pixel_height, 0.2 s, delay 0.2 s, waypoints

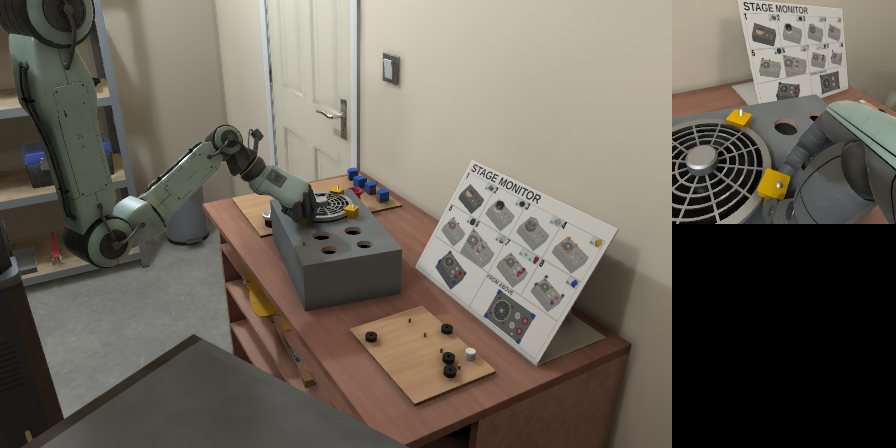R -93 600 1258, 20 91 37, 88 0 -47, 11, tips 20 36 148, 20 79 150, 8 54 76, -13 51 68. Base. Camera 747, -1 45 90, 100 2 0

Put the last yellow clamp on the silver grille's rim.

R301217139499500499489t500514496i502487497m500500500r500499500 B500500500
